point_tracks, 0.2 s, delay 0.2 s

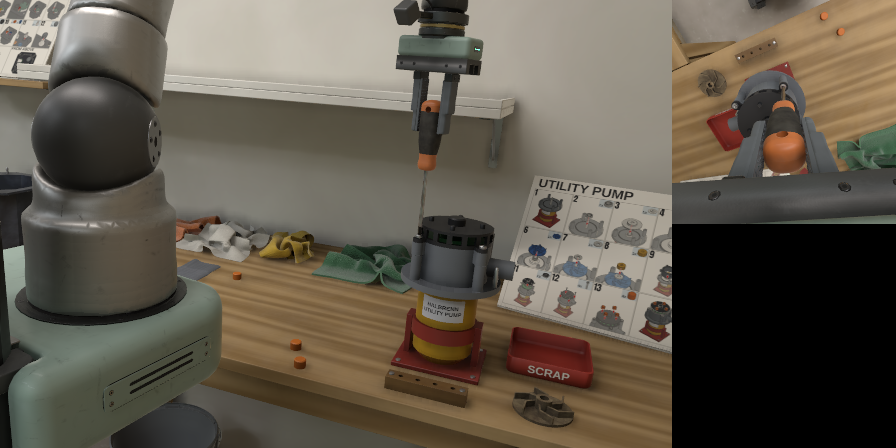R 138 -145 828, -8 96 26, -79 -22 57, 31. Base. Camera 448, 7 -97 -25
0: (440.1, 36.7, 0.796)
1: (445.6, 125.4, 0.813)
2: (414.6, 121.2, 0.842)
base: (0.000, 0.000, 0.000)

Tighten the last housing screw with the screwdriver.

0: (441.4, 30.7, 0.796)
1: (445.3, 119.0, 0.820)
2: (416.8, 116.1, 0.832)
